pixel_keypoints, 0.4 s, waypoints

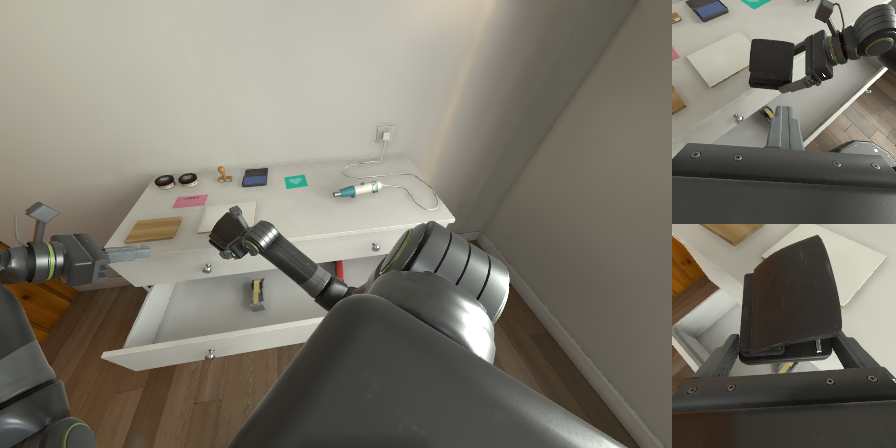R -312 61 719, -62 13 77, 59 -58 57, 105. L -427 62 495, 44 0 90, 82 41 -40, 0. Camera 963, 0 -70 -71

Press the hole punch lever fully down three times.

R396546427364583402391537419 L255552591329545572324538571
